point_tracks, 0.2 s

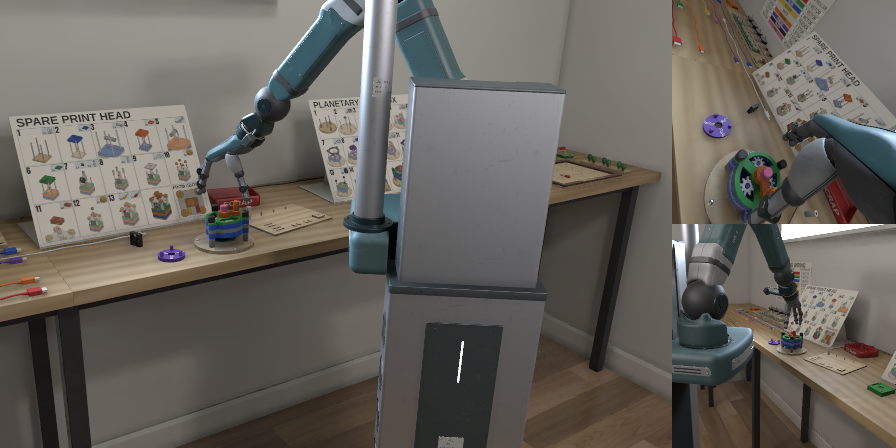R -252 -71 1493, -4 94 33, -92 -17 35, 96, tips 15 -12 123, 23 104 125, 7 105 126. Base. Camera 558, 4 -94 -33
0: (221.5, 138.3, 1.454)
1: (244.9, 195.0, 1.472)
2: (200.2, 187.3, 1.514)
3: (0.015, -0.012, 0.123)
4: (0.023, 0.104, 0.125)
5: (0.007, 0.105, 0.126)
base: (0.000, 0.000, 0.000)

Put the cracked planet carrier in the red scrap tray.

0: (220.0, 138.5, 1.452)
1: (241.3, 194.9, 1.473)
2: (200.7, 188.0, 1.509)
3: (0.015, 0.002, 0.124)
4: (0.024, 0.095, 0.125)
5: (0.006, 0.097, 0.125)
